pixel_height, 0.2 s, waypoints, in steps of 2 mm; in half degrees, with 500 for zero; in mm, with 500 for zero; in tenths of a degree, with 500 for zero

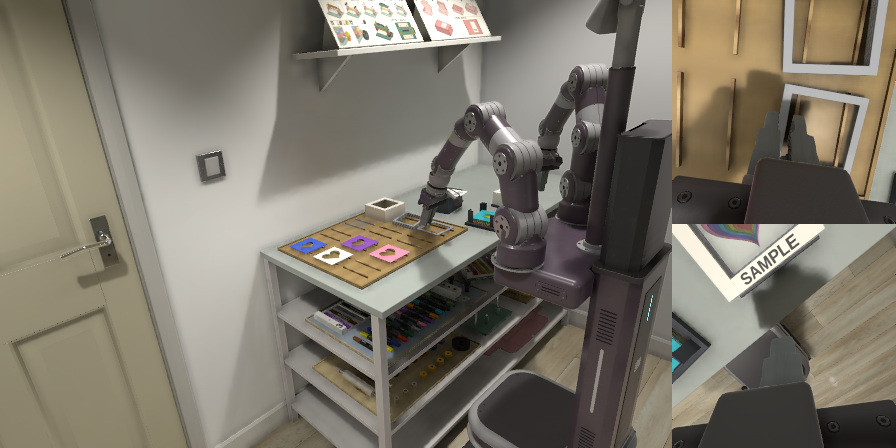R 722 531 1554, -3 99 10, 98 1 21, 0. L 276 586 1446, -20 95 25, 78 0 62, 12. Base. Camera 1445, -3 37 93, 100 8 0

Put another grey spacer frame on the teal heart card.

R539186457500500500500 L425221427500500500508 B500500500
